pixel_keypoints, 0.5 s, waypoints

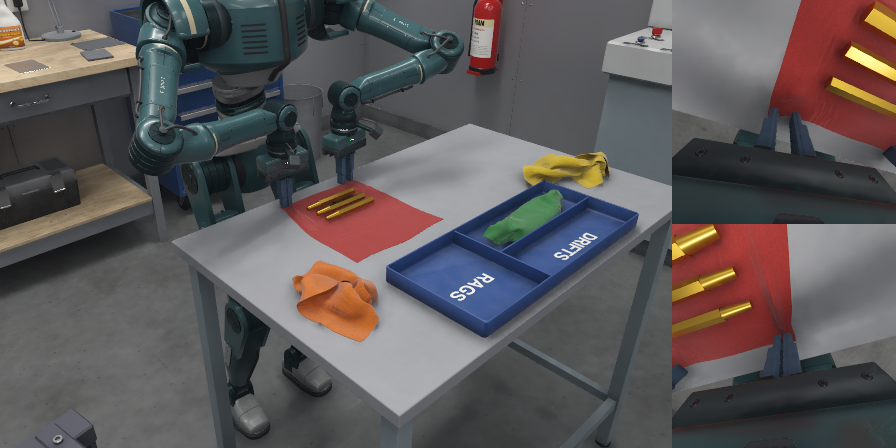R -116 -53 1421, 2 86 51, -81 31 -50, 1. L 23 -116 1528, 2 87 48, -65 38 -66, 17. Base. Camera 665, -2 -87 -49

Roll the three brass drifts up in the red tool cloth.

R446396501452464500446467503 L509361503503435499517424507 B500500500
